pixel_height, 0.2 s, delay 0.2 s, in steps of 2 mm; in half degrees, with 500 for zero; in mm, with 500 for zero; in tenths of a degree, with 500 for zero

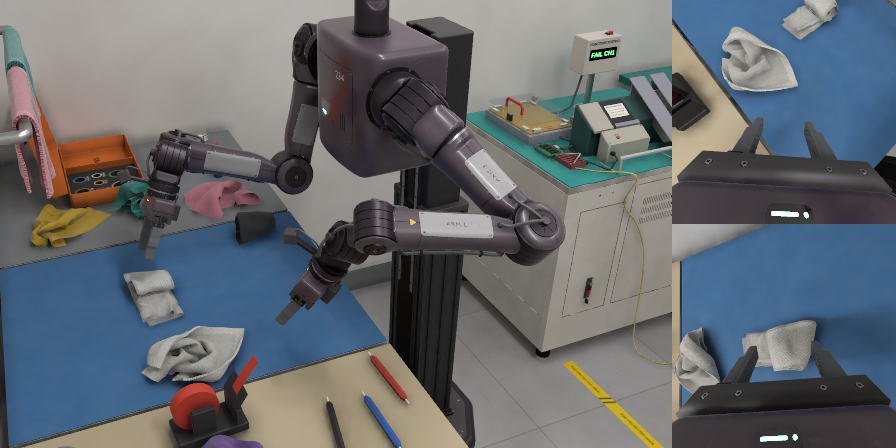R -419 862 1379, -29 87 -39, -40 27 88, 76. L -92 852 1149, -54 82 20, 35 0 94, 59. Base. Camera 1744, 0 50 86, 100 1 0

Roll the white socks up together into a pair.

R145247440488501496504 L289307445 B500500500
